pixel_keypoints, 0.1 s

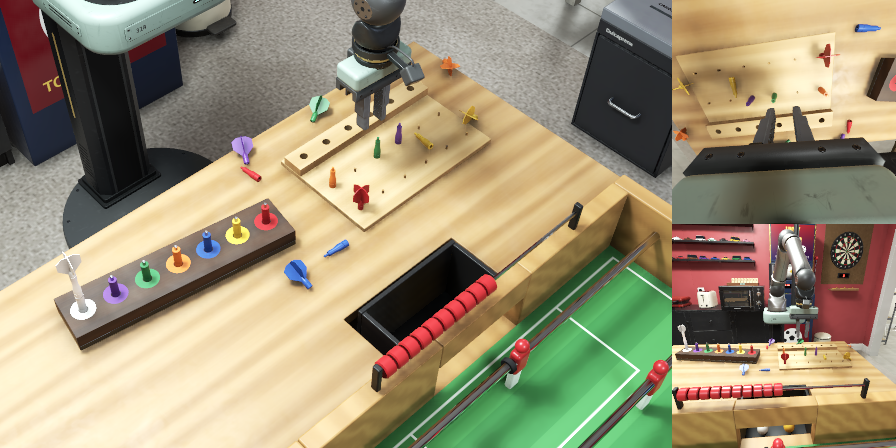R 55 -169 1486, -2 65 76, -76 48 -44, 24. Base. Camera 1130, 1 -65 -76

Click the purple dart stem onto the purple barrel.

R560237523565317521545335521 B500500500
